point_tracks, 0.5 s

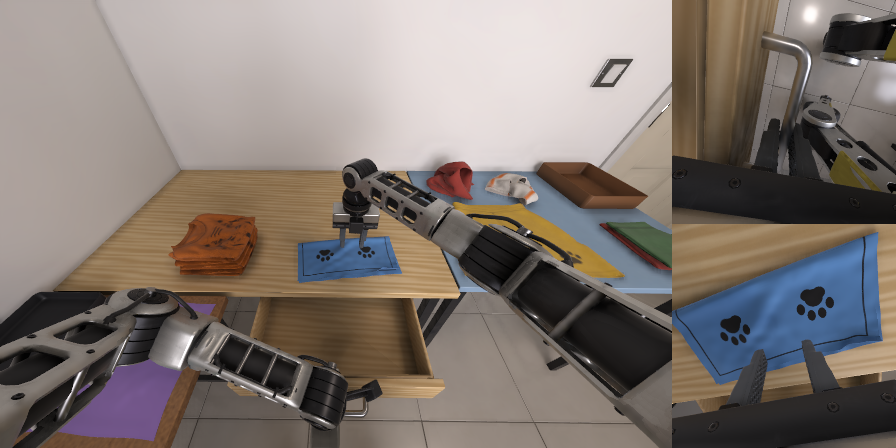R 44 51 619, -4 74 67, 100 3 2, 41. L -17 399 472, 1 72 70, -1 70 -72, 12. Base. Head 0 42. Camera 1330, 0 -74 -67
0: (355.1, 207.2, 0.539)
1: (339.9, 241.2, 0.618)
2: (362.0, 241.8, 0.620)
10: (324.9, 403.9, 0.388)
11: (326.9, 422.6, 0.460)
12: (327.3, 403.0, 0.483)
base: (0.000, 0.000, 0.000)
head: (-0.001, 0.732)

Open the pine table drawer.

0: (349.1, 207.9, 0.546)
1: (336.4, 242.5, 0.624)
2: (358.1, 240.9, 0.628)
10: (325.2, 403.5, 0.388)
11: (326.9, 418.9, 0.464)
12: (327.3, 406.3, 0.479)
head: (-0.003, 0.732)
